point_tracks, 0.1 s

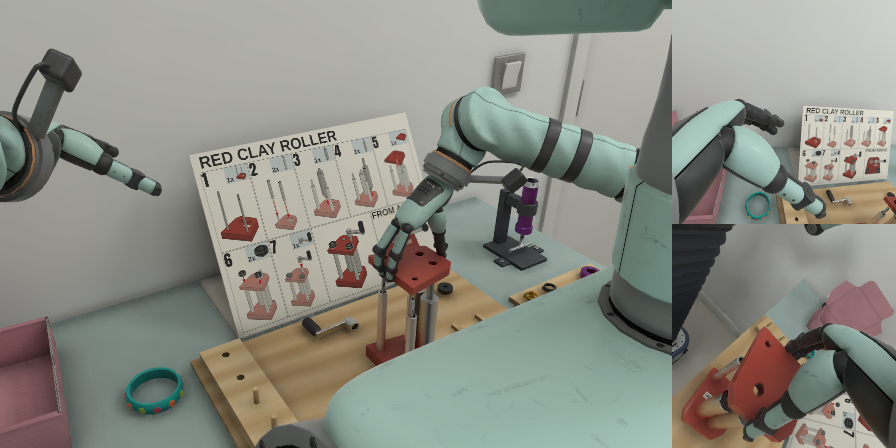R 104 53 792, -1 87 48, -85 25 -47, 79, tips 12 -10 103, 18 82 106, 3 82 105. L -196 -50 556, 63 25 74, 65 36 -67, 81, tips 13 10 103, 18 -89 104, 3 -90 105. Base. Camera 614, 0 -88 -48
0: (420.1, 180.7, 0.734)
1: (441.3, 252.3, 0.816)
2: (382.8, 273.1, 0.769)
3: (0.012, -0.010, 0.103)
4: (0.018, 0.082, 0.106)
5: (0.003, 0.082, 0.105)
10: (-8.8, 121.5, 0.467)
11: (149.8, 186.3, 0.523)
12: (105.3, 154.0, 0.590)
13: (0.013, 0.010, 0.103)
14: (0.018, -0.089, 0.104)
15: (0.003, -0.090, 0.105)
base: (0.000, 0.000, 0.000)

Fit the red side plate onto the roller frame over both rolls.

0: (420.0, 182.3, 0.732)
1: (437.1, 254.5, 0.812)
2: (386.9, 272.5, 0.773)
3: (0.012, 0.021, 0.106)
4: (0.017, 0.065, 0.107)
5: (0.003, 0.069, 0.105)
10: (-9.0, 121.6, 0.467)
11: (149.9, 186.4, 0.522)
12: (105.3, 154.0, 0.590)
15: (0.003, -0.089, 0.105)
